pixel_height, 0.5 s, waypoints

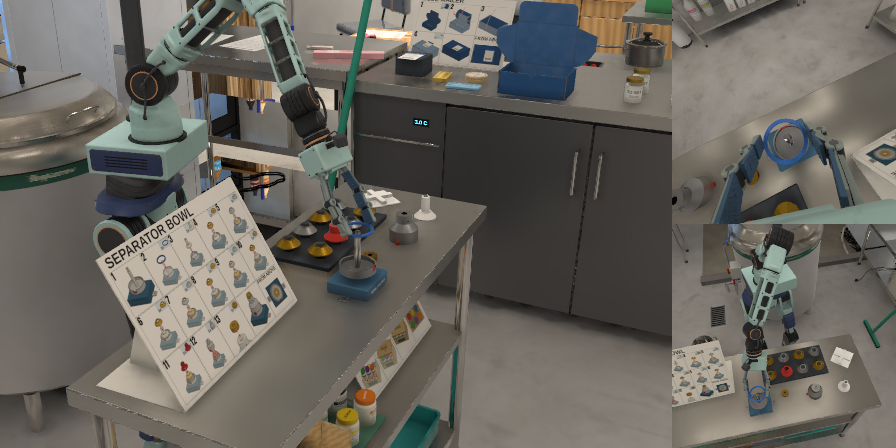R 39 708 1580, 42 84 -35, -63 -1 -78, 72. Base. Camera 864, 0 41 91, 100 0 0

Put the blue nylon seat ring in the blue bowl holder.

R354245100499501500492 B500500500
